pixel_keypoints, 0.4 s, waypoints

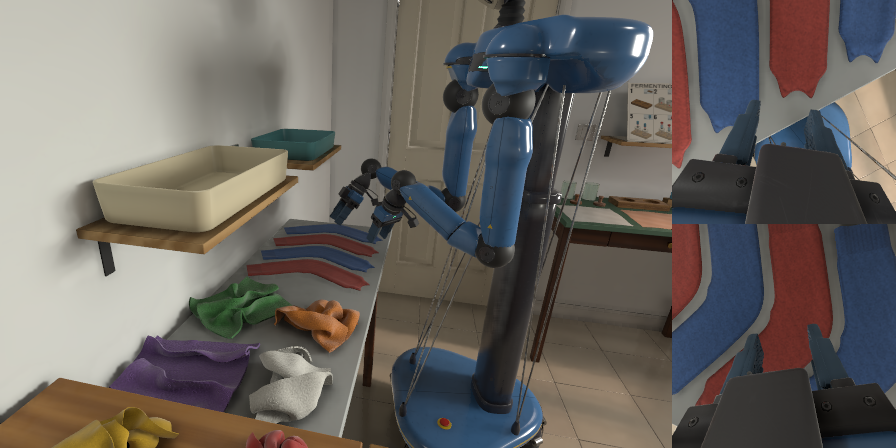R 2 -21 1444, -57 81 12, -30 -34 89, 50. L 139 40 1296, -29 73 62, 77 -21 60, 50. Base. Camera 577, 2 -94 -35

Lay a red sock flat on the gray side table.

R518451499502495499497486499 L553476499547513499533520499 B505465500
